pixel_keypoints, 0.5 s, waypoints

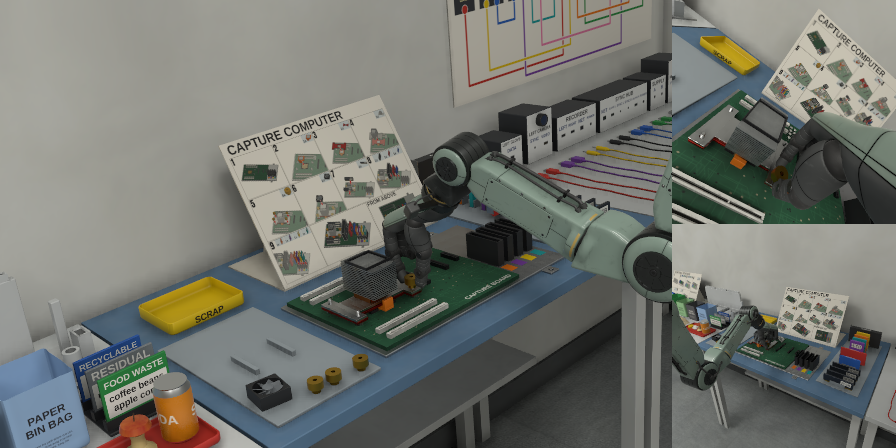R 131 89 1518, 11 92 36, -58 -24 78, 7, tips 16 38 149, 25 73 151, 8 54 85, -14 50 75. Base. Camera 1493, -11 -93 -36

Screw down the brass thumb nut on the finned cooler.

R568479500581579497568570502t506494500i495506500m500500499r500500499 B500500500
